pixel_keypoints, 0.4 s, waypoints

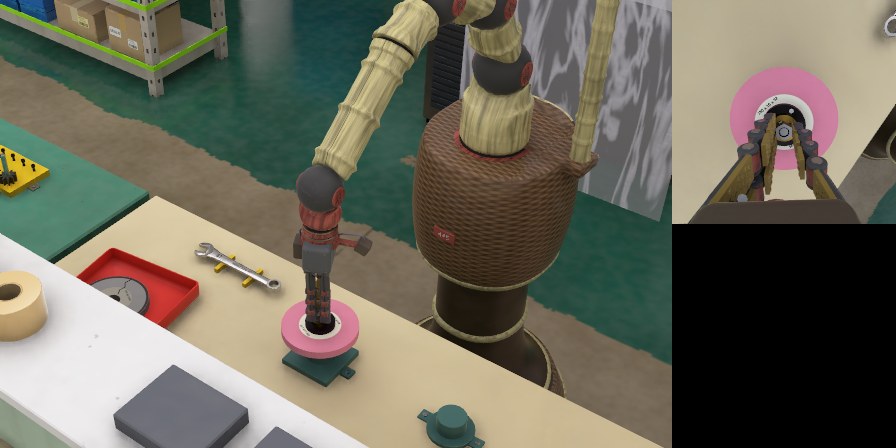R -30 159 1885, -1 79 61, 16 -61 78, 18. Camera 1431, 0 -79 -62

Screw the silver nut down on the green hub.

R483550500476627505492618495
